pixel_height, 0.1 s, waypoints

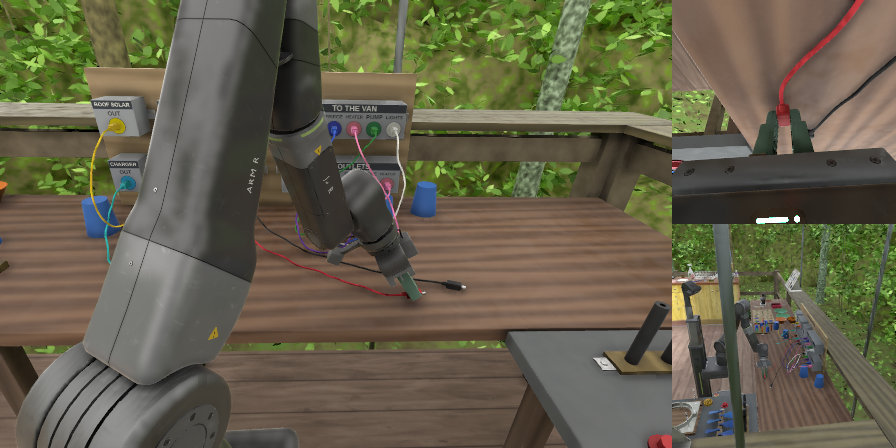R 153 414 536, 53 85 5, -10 0 100, 13. Base. Camera 443, 1 46 89, 100 -2 0

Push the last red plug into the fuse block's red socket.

R406272067500500500487
